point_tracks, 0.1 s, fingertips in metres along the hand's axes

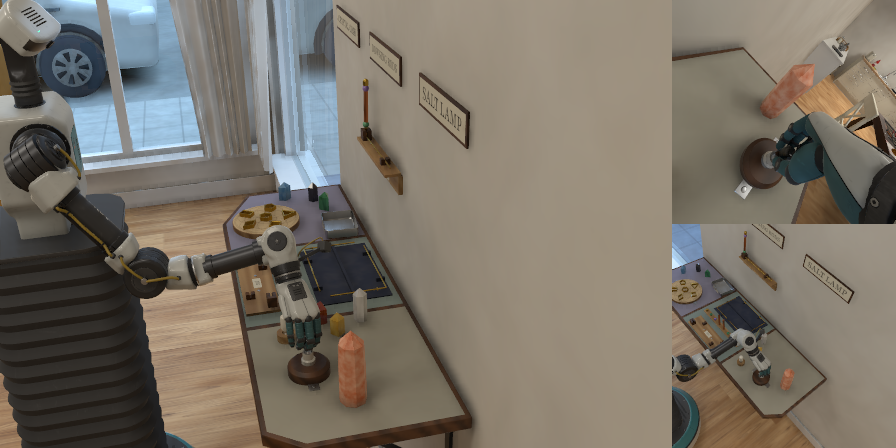R -61 253 1666, 4 89 45, 42 39 -82, 12, tips 17 35 123, 22 61 125, 3 64 125, -12 58 122, -27 60 109. Base. Camera 1049, -4 -89 -44
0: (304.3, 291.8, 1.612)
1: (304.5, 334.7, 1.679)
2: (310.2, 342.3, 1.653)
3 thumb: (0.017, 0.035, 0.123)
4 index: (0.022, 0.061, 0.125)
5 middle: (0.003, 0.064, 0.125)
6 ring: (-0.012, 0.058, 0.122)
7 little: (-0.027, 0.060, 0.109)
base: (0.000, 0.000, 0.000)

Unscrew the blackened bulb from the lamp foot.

0: (303.1, 291.7, 1.611)
1: (303.1, 336.9, 1.670)
2: (310.3, 339.8, 1.659)
3 thumb: (0.016, 0.053, 0.116)
4 index: (0.020, 0.050, 0.121)
5 middle: (0.005, 0.055, 0.122)
